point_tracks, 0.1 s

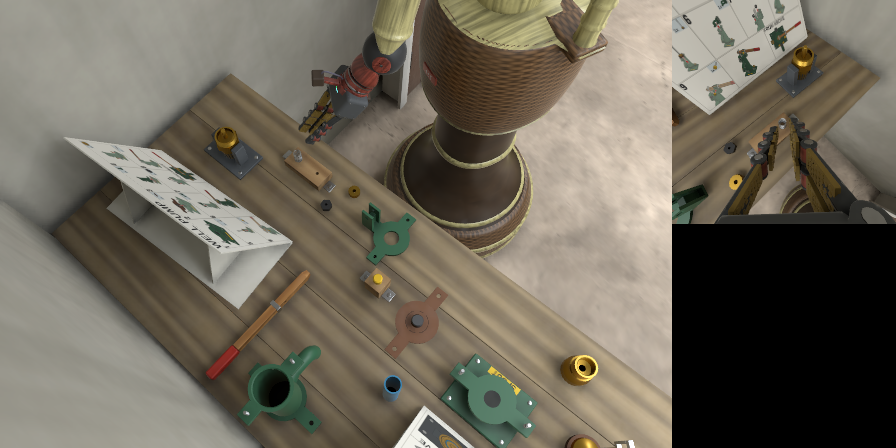R -53 -204 1233, -52 41 75, -16 -91 39, 18. Camera 1975, -6 -39 -92
0: (339.2, 100.0, 1.143)
1: (312.3, 138.3, 1.226)
2: (309.9, 124.0, 1.240)

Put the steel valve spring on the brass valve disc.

0: (344.1, 104.7, 1.158)
1: (317.8, 142.8, 1.241)
2: (315.1, 128.7, 1.255)
